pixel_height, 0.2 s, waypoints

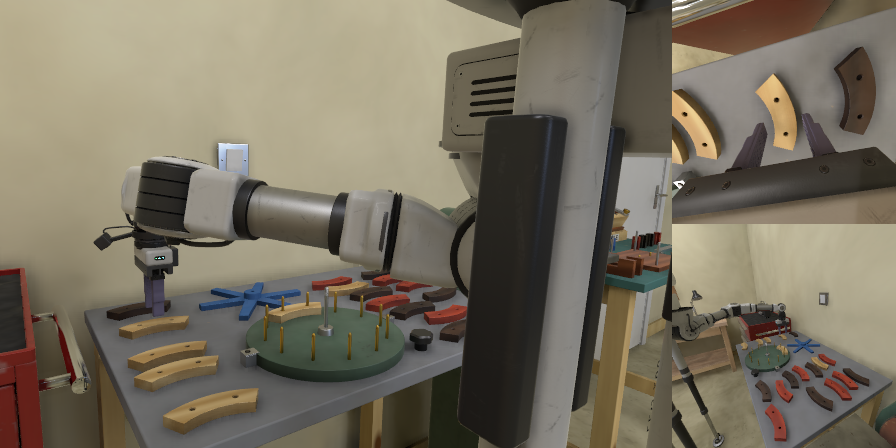R -351 300 841, 0 100 -1, -57 0 82, 50. Base. Camera 351, 0 15 99, 100 -3 0

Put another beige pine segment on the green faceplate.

R155314031500501500500
